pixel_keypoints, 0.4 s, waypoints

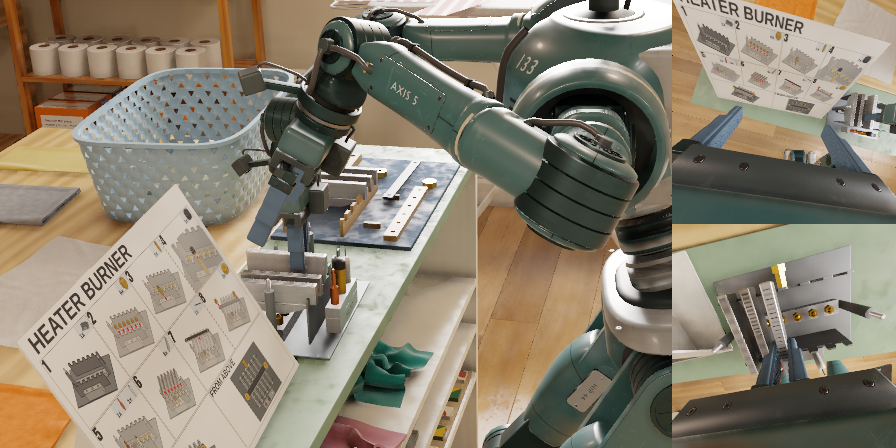R -52 49 1614, 5 92 40, 26 -40 88, 11. L -66 -14 1239, -41 79 46, 25 -39 88, 110. Base. Camera 792, -5 -92 -40

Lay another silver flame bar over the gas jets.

R458438501461557504465548498 L483346500 B500500500
